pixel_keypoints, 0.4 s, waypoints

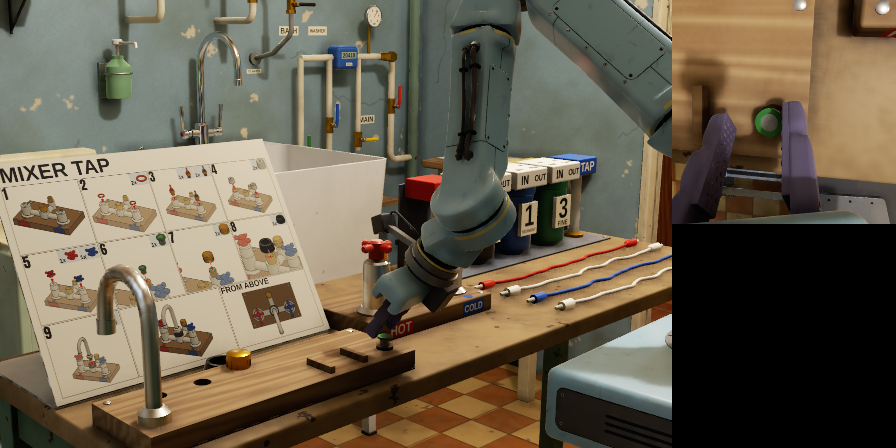R 70 123 1202, -48 73 49, 56 -17 81, 32. Base. Camera 399, 0 -98 -20

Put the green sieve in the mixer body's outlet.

R602551500 B500500500
